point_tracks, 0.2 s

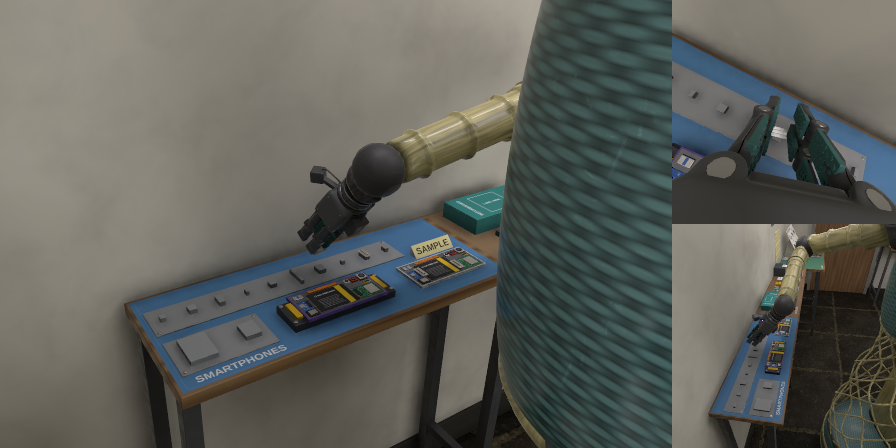R -37 22 1173, -45 47 76, 72 -31 62, 21. Camera 636, 2 -89 -46
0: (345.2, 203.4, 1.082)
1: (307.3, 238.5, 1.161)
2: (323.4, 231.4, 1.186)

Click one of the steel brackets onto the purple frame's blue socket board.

0: (349.1, 204.7, 1.075)
1: (308.4, 242.2, 1.146)
2: (320.7, 234.7, 1.172)
